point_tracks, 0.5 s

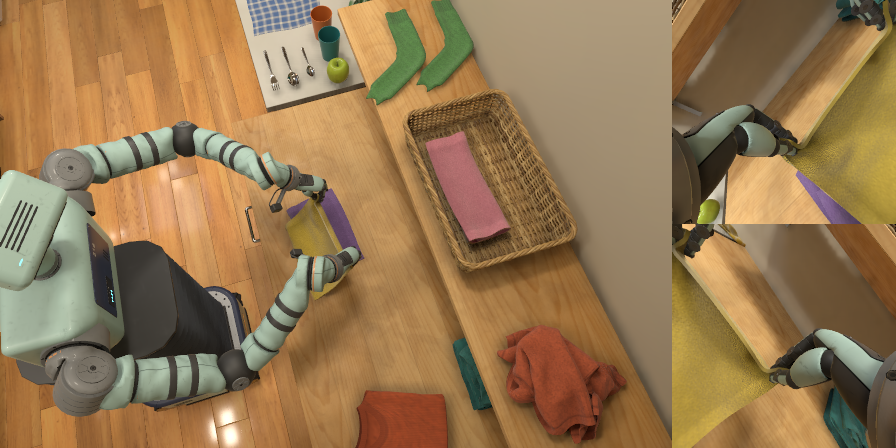R 33 102 1225, 9 34 94, 81 -57 13, 0, tips 13 32 105, 18 40 105, 7 44 107. L -51 -72 1300, 11 37 92, -97 23 2, 0, tips 13 -37 105, 20 -46 107, 4 -43 106. Base. Camera 2130, -4 -38 -93
0: (344.6, 249.5, 1.113)
1: (344.8, 265.2, 1.224)
2: (351.1, 260.7, 1.227)
3: (0.013, 0.032, 0.105)
4: (0.018, 0.040, 0.105)
5: (0.007, 0.044, 0.107)
10: (309.3, 176.2, 1.189)
11: (312.6, 197.3, 1.300)
12: (319.8, 195.6, 1.299)
13: (0.013, -0.037, 0.105)
14: (0.020, -0.046, 0.107)
15: (0.004, -0.043, 0.106)
base: (0.000, 0.000, 0.000)

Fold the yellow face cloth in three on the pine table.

0: (345.2, 248.5, 1.104)
1: (345.3, 264.6, 1.215)
2: (351.7, 260.0, 1.217)
3: (0.016, 0.061, 0.092)
4: (0.015, 0.023, 0.096)
5: (0.004, 0.033, 0.100)
10: (310.1, 171.2, 1.169)
11: (313.4, 192.8, 1.280)
12: (320.7, 191.1, 1.280)
13: (0.016, -0.064, 0.092)
14: (0.016, -0.027, 0.097)
15: (0.004, -0.034, 0.100)
